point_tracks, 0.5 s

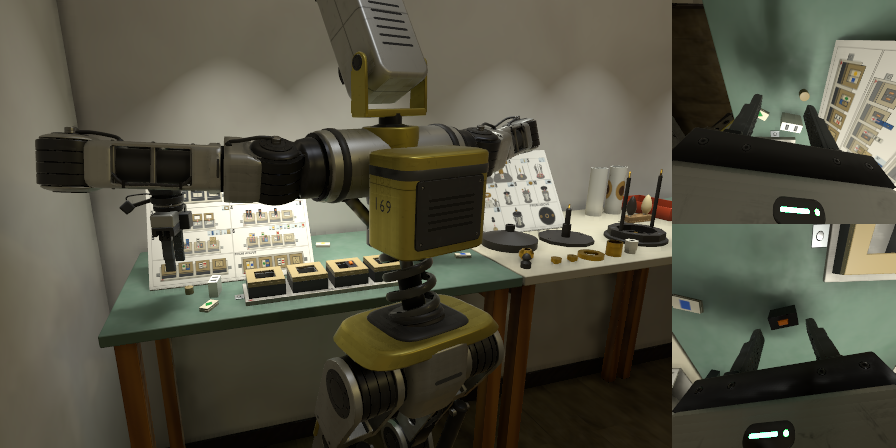R 206 32 1221, 2 97 26, -89 14 -43, 59. L -367 84 977, 2 97 26, -6 -26 96, 59. Base. Camera 429, -2 -97 -26
0: (408.1, 193.0, 1.189)
1: (418.3, 232.4, 1.238)
2: (395.6, 236.5, 1.204)
10: (168.0, 208.5, 0.946)
11: (179.5, 254.0, 1.016)
12: (169.1, 265.8, 0.939)
base: (0.000, 0.000, 0.000)

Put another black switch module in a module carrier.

0: (408.4, 202.9, 1.197)
1: (418.3, 241.7, 1.245)
2: (395.7, 245.9, 1.211)
